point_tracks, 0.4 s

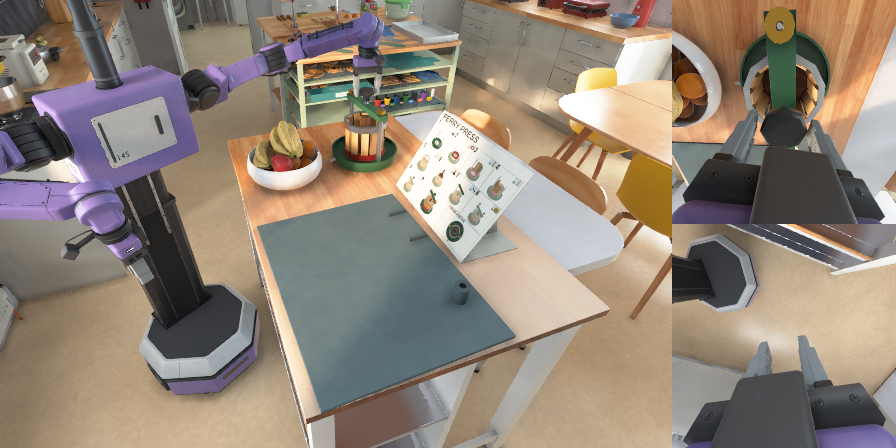R -453 111 881, 7 73 68, 75 41 -52, 38. L 110 -478 1371, 1 77 64, 98 -14 16, 67. Base. Camera 1674, -1 -77 -64
0: (116.1, 234.2, 0.799)
1: (133.8, 265.2, 0.896)
2: (145.9, 277.2, 0.866)
10: (367.1, 55.6, 1.295)
11: (377.2, 89.5, 1.378)
12: (353.9, 91.6, 1.364)
base: (0.000, 0.000, 0.000)

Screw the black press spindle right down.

0: (116.1, 234.2, 0.799)
1: (133.8, 265.2, 0.896)
2: (145.9, 277.1, 0.866)
10: (367.2, 55.6, 1.295)
11: (374.8, 90.1, 1.375)
12: (356.6, 91.2, 1.368)
